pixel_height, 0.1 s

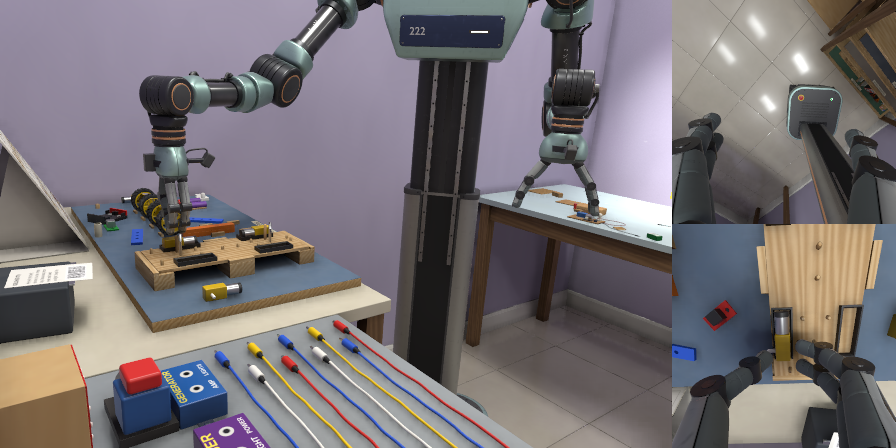R -300 274 958, 0 100 1, 57 1 -82, 24, tips 0 -21 145, 12 20 147, -12 20 147. L 463 232 1055, 0 100 0, -96 0 27, 126, tips 0 75 145, 12 -74 147, -12 -74 147. Base. Camera 379, 1 27 96, 100 -4 0

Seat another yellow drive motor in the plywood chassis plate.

R172213122499500500499t500500500i500500500m500500500 L554203147 B500500500
